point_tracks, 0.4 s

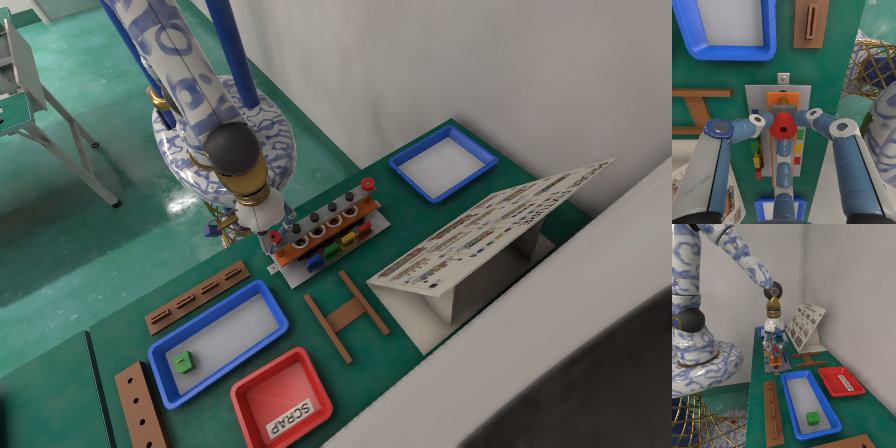R -131 26 644, 5 52 85, -10 -85 52, 26, tips 0 -22 145, 19 9 146, -17 10 145. Base. Camera 678, -5 -53 -85
0: (257.0, 202.1, 0.542)
1: (272.2, 245.0, 0.632)
2: (272.5, 226.0, 0.656)
3: (0.000, -0.022, 0.145)
4: (0.019, 0.009, 0.146)
5: (-0.017, 0.010, 0.145)
base: (0.000, 0.000, 0.000)

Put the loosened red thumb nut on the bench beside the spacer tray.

0: (256.3, 201.0, 0.538)
1: (272.5, 240.9, 0.633)
2: (271.2, 228.3, 0.649)
3: (0.000, -0.016, 0.143)
4: (0.010, 0.005, 0.142)
5: (-0.011, 0.007, 0.143)
